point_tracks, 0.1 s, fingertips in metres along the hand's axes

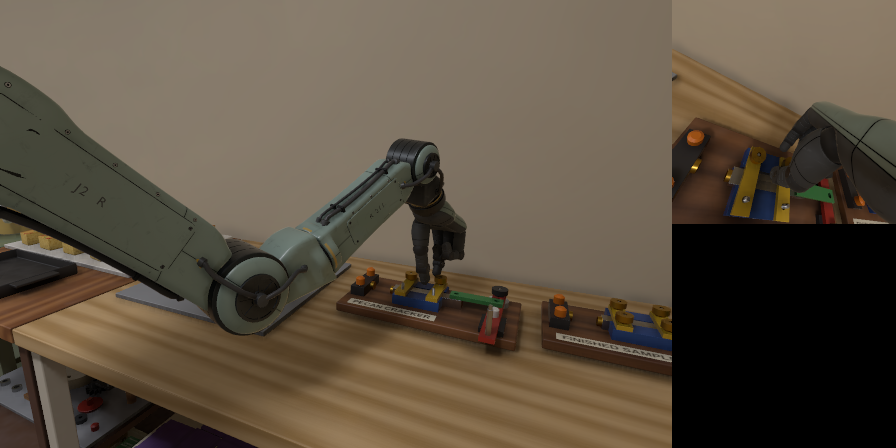R 193 96 815, 0 97 24, 67 -18 72, 16, tips 19 31 149, 21 80 150, 8 53 89, -13 49 80. Base. Camera 362, 0 -97 -24
0: (434.0, 212.6, 0.786)
1: (426.0, 272.9, 0.801)
2: (435.0, 268.1, 0.828)
3 thumb: (0.019, 0.031, 0.149)
4 index: (0.021, 0.080, 0.150)
5 middle: (0.008, 0.053, 0.089)
6 ring: (-0.013, 0.049, 0.080)
base: (0.000, 0.000, 0.000)

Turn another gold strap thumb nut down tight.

0: (445.0, 216.2, 0.760)
1: (436.5, 278.4, 0.777)
2: (445.0, 273.5, 0.802)
3 thumb: (0.021, 0.033, 0.149)
4 index: (0.020, 0.081, 0.150)
5 middle: (0.008, 0.052, 0.089)
